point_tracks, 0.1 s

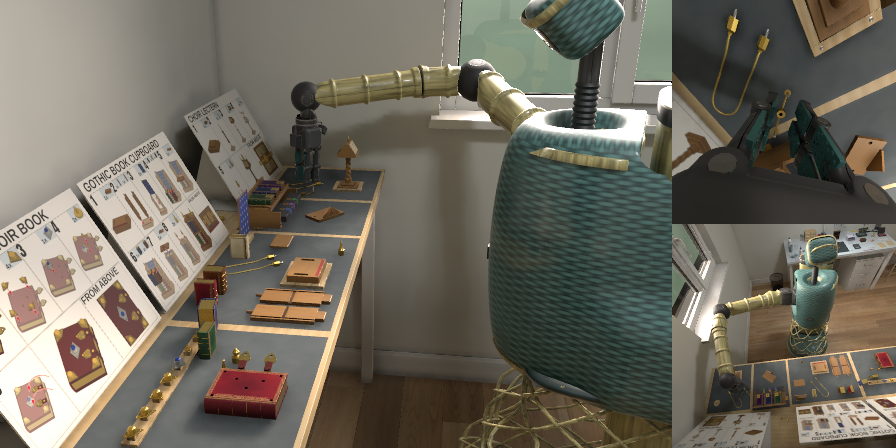R -84 -142 2020, 0 93 36, 59 29 -76, 25. Base. Camera 658, -1 -93 -36
0: (305.9, 134.6, 1.977)
1: (302.3, 172.8, 2.037)
2: (310.8, 176.4, 2.003)
base: (0.000, 0.000, 0.000)

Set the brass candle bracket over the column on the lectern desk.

0: (306.1, 142.6, 1.985)
1: (302.5, 180.4, 2.045)
2: (311.0, 184.2, 2.011)
